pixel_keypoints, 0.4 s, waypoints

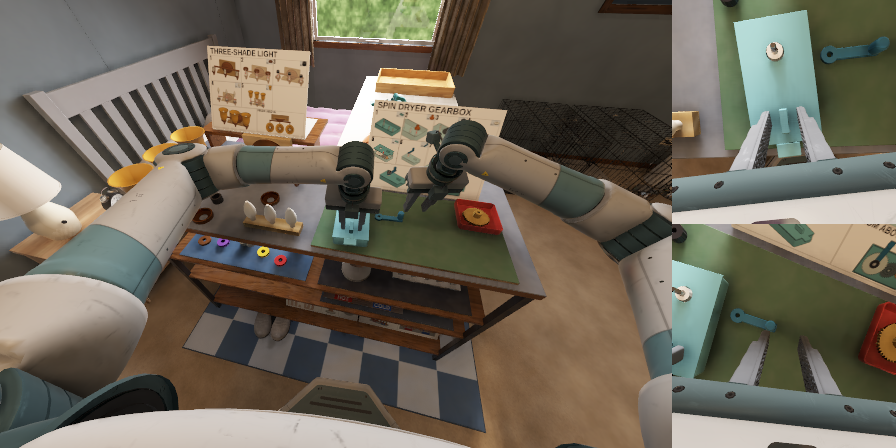R 236 -51 668, -1 37 93, 100 -1 1, 42. L 46 3 665, 3 45 89, 99 9 -8, 38. Base. Camera 563, 0 -66 -75

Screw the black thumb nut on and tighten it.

R590443508564475504583474510 L516455470526492473503489475 B501500500
